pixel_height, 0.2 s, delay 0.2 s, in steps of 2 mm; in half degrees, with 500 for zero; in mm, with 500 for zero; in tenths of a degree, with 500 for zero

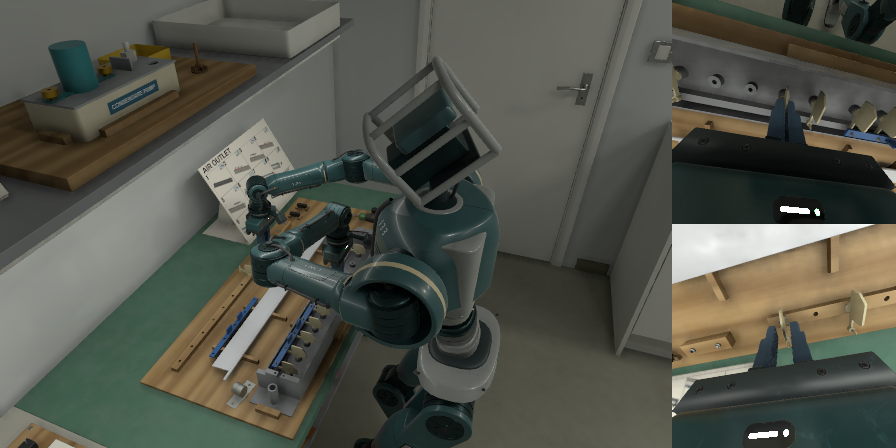R -253 944 1227, -1 100 0, -38 0 -93, 19. L -18 943 1078, 0 100 0, -38 0 -93, 2. Base. Camera 1828, -2 58 82, 100 3 0

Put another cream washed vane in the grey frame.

R264246437 L338275439500500500498 B500500500
